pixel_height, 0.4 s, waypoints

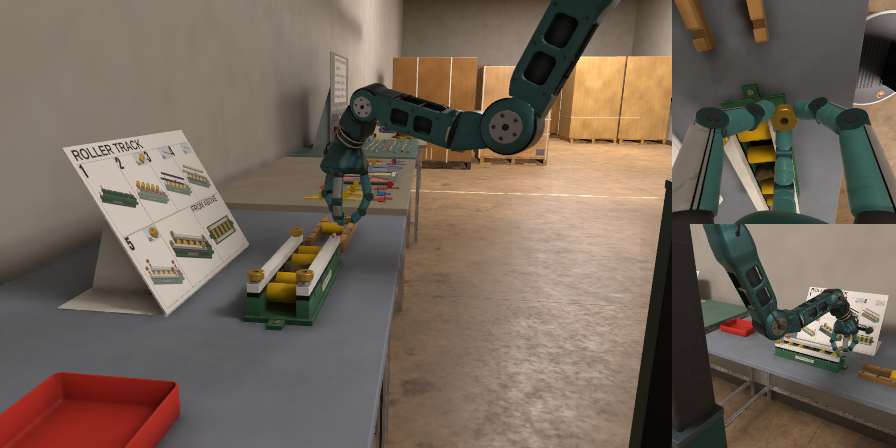R 18 251 1111, 0 100 0, 68 0 -73, 21, tips 0 -19 152, 16 10 152, -16 9 151. Base. Camera 349, 0 23 97, 100 0 0

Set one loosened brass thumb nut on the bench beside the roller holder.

R364217081500528500485t500509496i485493492m512493494 B500500500
